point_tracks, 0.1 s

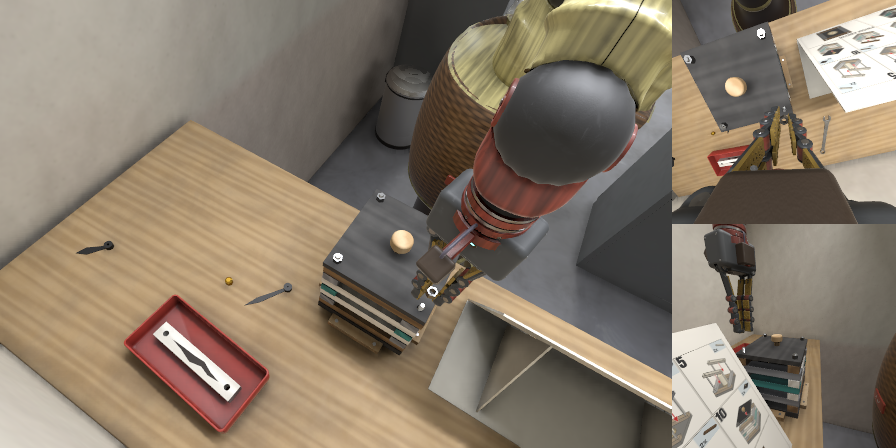R 127 81 499, -9 53 84, 70 63 -33, 12. Base. Camera 695, 8 -55 -83
0: (470.6, 239.2, 0.398)
1: (425.1, 277.6, 0.504)
2: (445.0, 295.1, 0.493)
base: (0.000, 0.000, 0.000)

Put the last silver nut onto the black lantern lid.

0: (467.2, 244.5, 0.407)
1: (425.3, 283.3, 0.512)
2: (441.6, 297.4, 0.503)
